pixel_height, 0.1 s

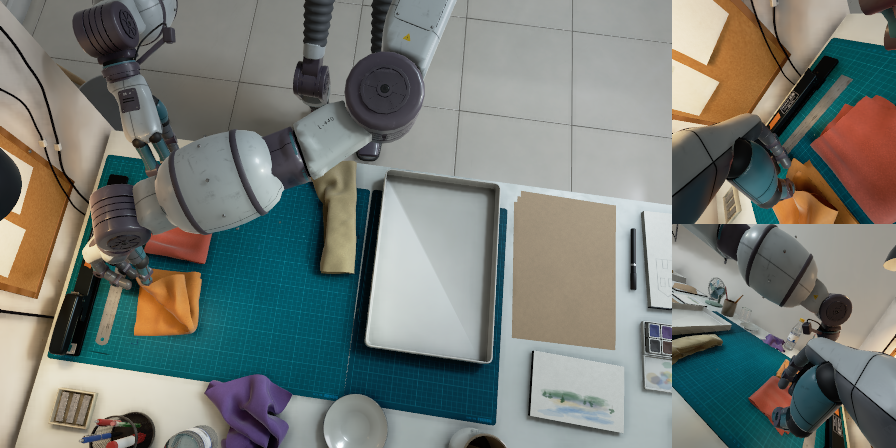R -317 909 412, 20 94 -28, 12 -31 -94, 30, tips 21 33 153, 30 83 154, 6 83 154. L -388 976 187, 19 90 -39, 94 -28 -17, 18, tips 21 -39 153, 30 -77 155, 6 -77 155. Base. Camera 1038, 1 96 29, 100 -1 0

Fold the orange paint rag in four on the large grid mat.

R171157129500500500501t500500500i500500500m500500500 L133275073502498506502t500501500i500499500m500499500 B500500500
